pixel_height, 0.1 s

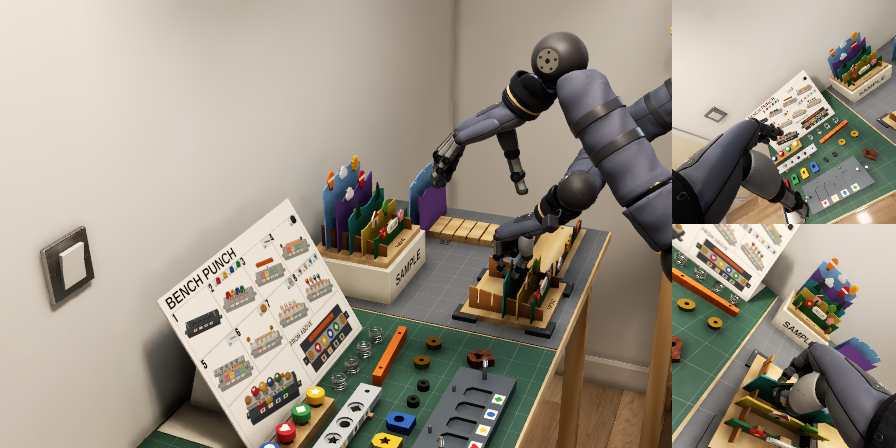R 307 829 1499, -5 100 4, -88 -6 48, 0, tips 16 37 124, 16 56 125, 6 45 62, -10 43 56, -22 42 51. L 194 497 1178, 0 100 0, 89 0 -45, 96, tips 15 12 123, 21 -106 124, 4 -106 125, -13 -107 122, -28 -104 102. Base. Camera 929, -2 43 90, 100 4 0

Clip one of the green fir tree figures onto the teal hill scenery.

R508275091500500500500t503515495i502486495m500500501r500499500l501500500 L481181432
